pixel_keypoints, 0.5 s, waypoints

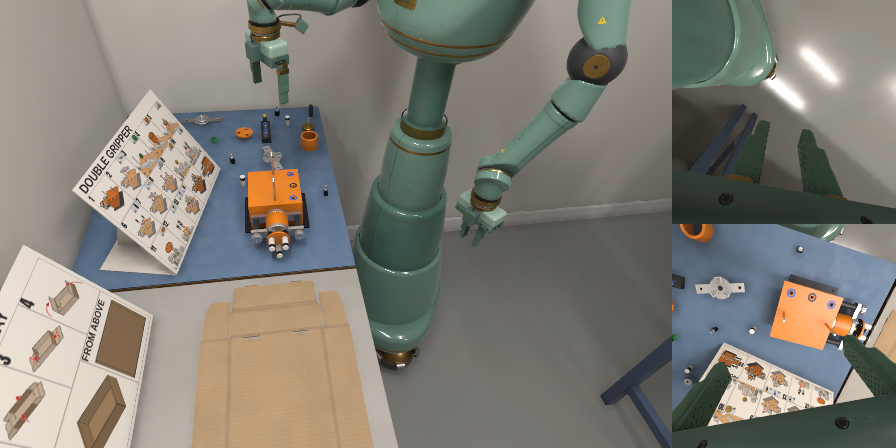R -157 -324 994, -3 70 71, 61 58 -54, 110. L 350 34 1092, -3 70 71, 60 59 -55, 30. Base. Camera 1638, 3 -70 -71

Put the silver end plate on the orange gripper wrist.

R410219574405278563425307568 L645468500 B500500500
